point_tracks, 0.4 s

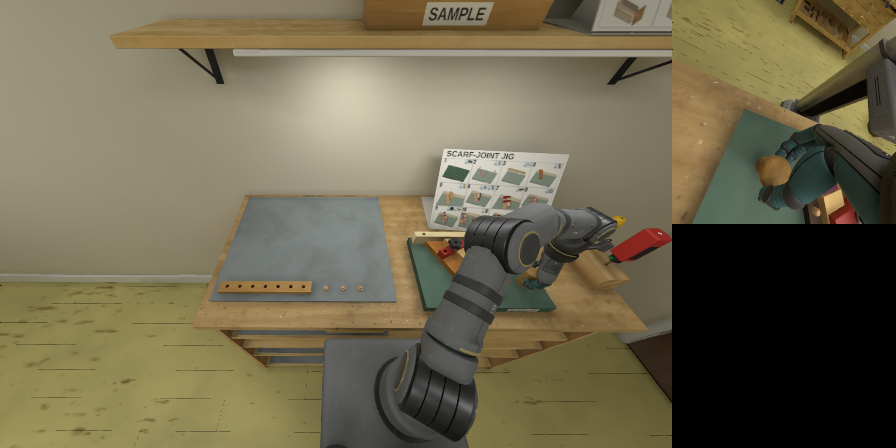R 578 148 659, 23 25 94, -40 91 -14, 37, tips 13 12 105, 20 62 105, 5 61 105. Base. Head 0 49. Camera 1544, 0 -66 -75
0: (560.7, 271.7, 0.546)
1: (533.9, 264.4, 0.663)
2: (528.6, 282.4, 0.655)
3: (0.013, 0.012, 0.105)
4: (0.020, 0.062, 0.105)
5: (0.005, 0.061, 0.105)
base: (0.000, 0.000, 0.000)
head: (0.000, 0.849)

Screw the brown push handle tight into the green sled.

0: (586.6, 271.1, 0.547)
1: (526.9, 263.9, 0.661)
2: (539.4, 283.6, 0.654)
3: (0.013, 0.009, 0.105)
4: (0.020, 0.067, 0.105)
5: (0.005, 0.066, 0.105)
